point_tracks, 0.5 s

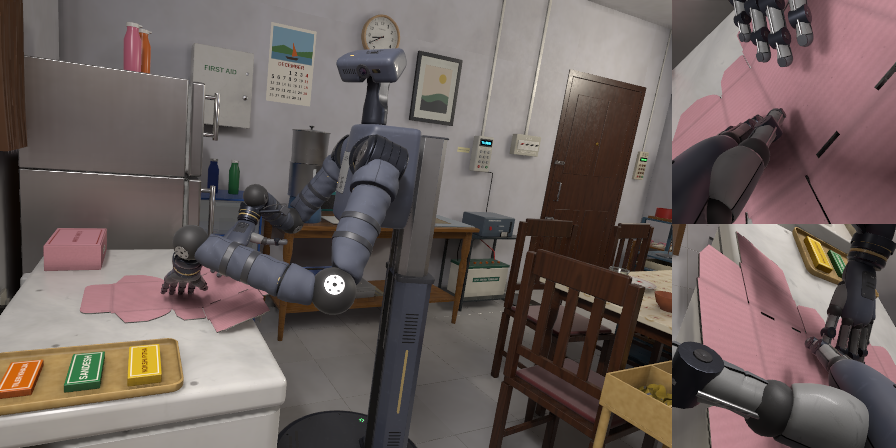R -268 129 1217, -10 97 23, -25 20 -95, 96, tips 122 1 32, 27 145 95, 4 154 102, -18 146 96, -39 124 84. L -349 213 1019, -10 98 14, 41 17 -90, 30, tips 56 -104 74, 27 -144 97, 4 -154 102, -18 -144 97, -40 -122 87. Base. Camera 1281, 10 -98 -19
0: (242.3, 227.7, 1.190)
1: (249.3, 262.8, 1.272)
2: (230.5, 275.1, 1.162)
3: (0.122, 0.001, 0.032)
4: (0.027, 0.145, 0.095)
5: (0.004, 0.154, 0.102)
6: (-0.018, 0.146, 0.096)
7: (-0.039, 0.124, 0.084)
10: (190.5, 263.5, 1.002)
11: (188.9, 316.6, 0.996)
12: (186.8, 309.1, 1.041)
13: (0.056, -0.104, 0.074)
14: (0.027, -0.144, 0.097)
15: (0.004, -0.154, 0.102)
16: (-0.018, -0.144, 0.097)
17: (-0.040, -0.122, 0.087)
base: (0.000, 0.000, 0.000)

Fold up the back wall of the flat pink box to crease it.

0: (242.1, 230.3, 1.191)
1: (249.0, 265.2, 1.273)
2: (230.3, 277.7, 1.163)
3: (0.122, 0.001, 0.031)
4: (0.027, 0.144, 0.096)
5: (0.004, 0.153, 0.102)
6: (-0.018, 0.147, 0.094)
7: (-0.038, 0.124, 0.085)
10: (190.5, 261.8, 1.013)
11: (189.5, 313.6, 1.009)
12: (188.3, 309.4, 1.039)
13: (0.056, -0.103, 0.074)
14: (0.027, -0.143, 0.096)
15: (0.009, -0.135, 0.118)
17: (-0.040, -0.123, 0.084)
